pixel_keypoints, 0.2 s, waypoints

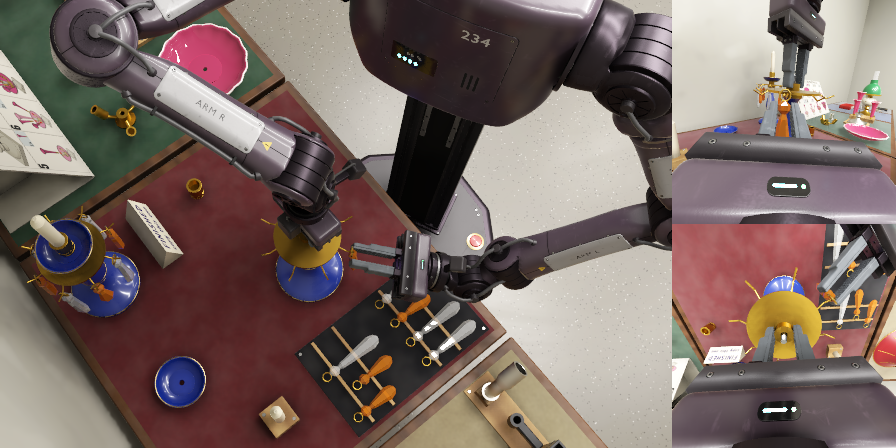R -46 12 1217, -2 33 94, 64 73 -24, 26. L 36 54 1249, -95 -20 -23, 12 -94 33, 17. Base. Camera 1387, 2 -33 -95

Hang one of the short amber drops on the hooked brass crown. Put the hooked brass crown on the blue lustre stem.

R470471500467502497475516502 L581566509516538504514554509
